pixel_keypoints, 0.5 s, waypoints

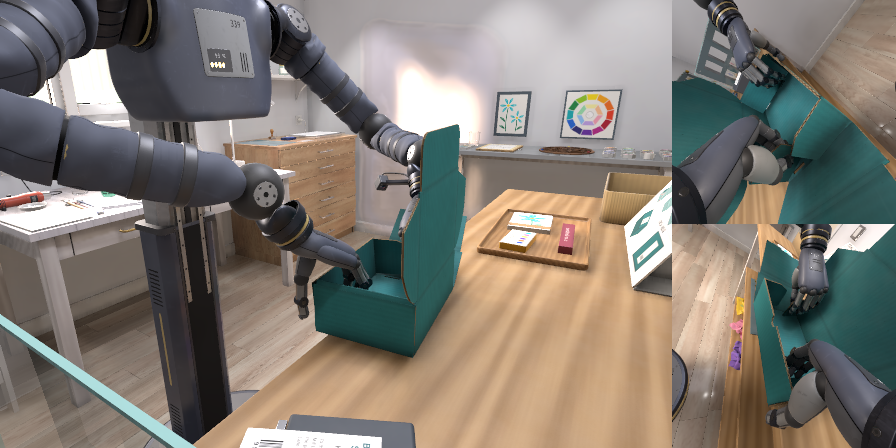R -9 122 645, 4 95 31, 90 -17 41, 56, tips 12 1 124, 21 72 126, 4 73 125, -12 77 122, -27 75 109. L 165 82 766, 28 95 11, 53 -24 81, 0, tips 18 -44 121, 21 -56 126, 4 -51 124, -12 -47 120, -28 -51 110. Base. Camera 1195, -2 -96 -29

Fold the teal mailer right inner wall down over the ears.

R495519471481648442518617483t500500500i500500500m500500500r500500500l503494499 L572486510589574514585580515t502470481i499523489m501510495r501503499l500499500 B500500500
